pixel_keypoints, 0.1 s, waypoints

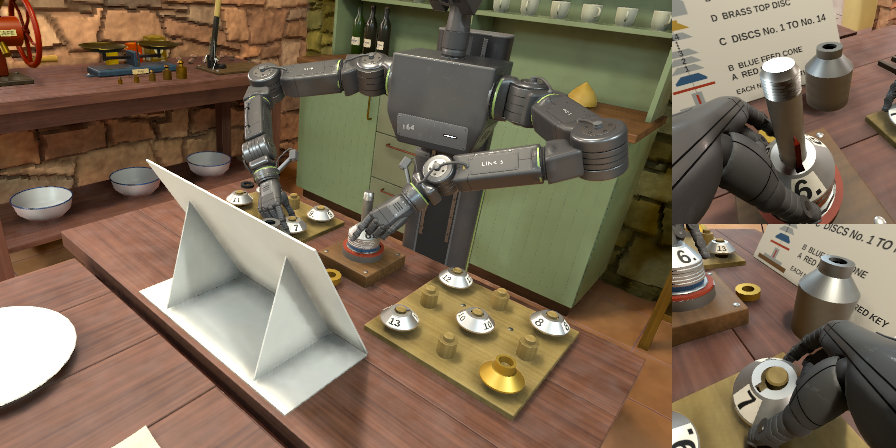R -111 0 1216, 46 82 34, -13 44 -89, 45, tips 12 0 105, 13 78 106, 6 37 60, -8 34 54, -18 33 49. L 68 17 1096, -46 57 69, 67 -28 68, 48, tips 12 2 105, 13 -80 106, 5 -37 53, -9 -36 47, -18 -35 43. Base. Camera 1346, 8 -89 -45

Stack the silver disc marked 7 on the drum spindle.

R429434499455490494452503505t500510501i500489501m500500497r500500497l501500497 L566459486546501490525517486t500505499i500495499m500501504r500501502l501501502 B500500500
